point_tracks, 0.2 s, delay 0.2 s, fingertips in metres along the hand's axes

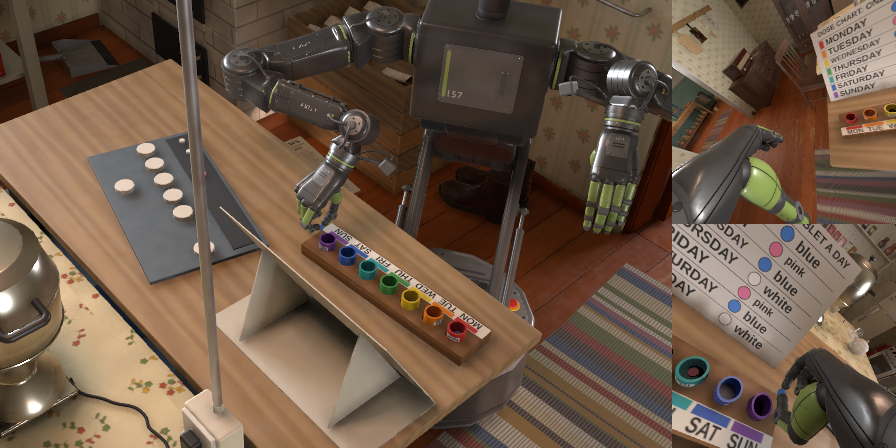R -35 8 1760, -7 76 65, -73 40 -55, 1, tips 18 34 107, 18 57 108, 7 44 67, -10 41 60, -22 40 54. L 454 -36 1531, -4 74 67, 26 -64 72, 96, tips 15 12 123, 21 -106 124, 4 -106 125, -13 -107 122, -28 -104 102. Base. Camera 1262, 4 -74 -67
0: (321.7, 180.5, 1.682)
1: (321.8, 225.1, 1.766)
2: (314.0, 229.3, 1.754)
3 thumb: (0.018, 0.034, 0.107)
4 index: (0.018, 0.057, 0.108)
5 middle: (0.007, 0.044, 0.067)
6 ring: (-0.010, 0.041, 0.060)
7 little: (-0.022, 0.040, 0.054)
10: (609.0, 148.0, 1.451)
11: (593.6, 182.7, 1.573)
12: (590.5, 223.5, 1.489)
13 thumb: (0.015, 0.012, 0.123)
14 index: (0.021, -0.106, 0.124)
15 middle: (0.004, -0.106, 0.125)
16 ring: (-0.013, -0.107, 0.122)
17 little: (-0.028, -0.104, 0.102)
base: (0.000, 0.000, 0.000)

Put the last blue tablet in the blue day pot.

0: (348.5, 191.1, 1.659)
1: (347.1, 235.9, 1.742)
2: (340.2, 240.2, 1.731)
3 thumb: (0.018, 0.038, 0.105)
4 index: (0.019, 0.053, 0.106)
5 middle: (0.007, 0.044, 0.066)
6 ring: (-0.010, 0.042, 0.059)
10: (609.1, 148.1, 1.451)
11: (593.7, 182.7, 1.573)
12: (590.5, 223.5, 1.489)
